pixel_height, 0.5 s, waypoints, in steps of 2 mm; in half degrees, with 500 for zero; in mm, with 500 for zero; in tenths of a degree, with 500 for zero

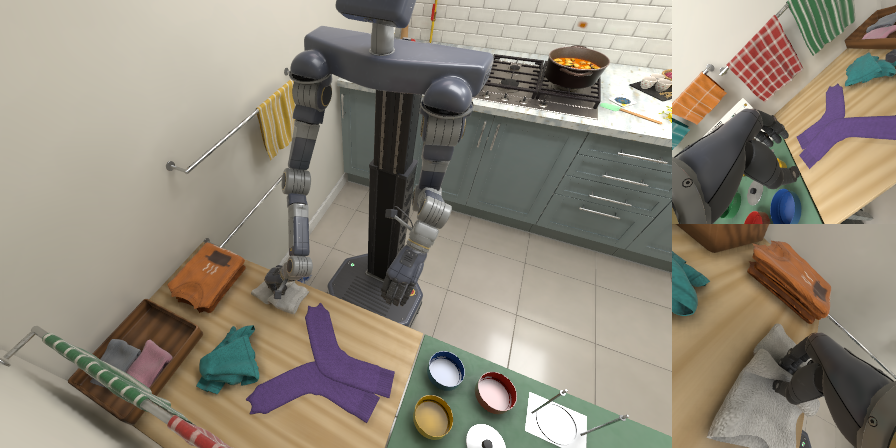R -276 1098 649, 0 100 -1, -90 0 44, 7, tips 15 32 125, 21 54 126, 5 54 126, -13 49 122, -28 49 110. L 109 816 476, -11 98 -14, 58 18 79, 47, tips 15 -16 125, 21 -78 125, 4 -78 125, -13 -78 122, -28 -80 109. Base. Camera 1899, -4 75 66, 100 6 0

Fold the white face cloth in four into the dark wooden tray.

R277288408501500500493t503525491i499487494m500491496r500499499l500500500 L392289541500500500499t500501500i500500500m500500500r500501499l499501500 B500500500
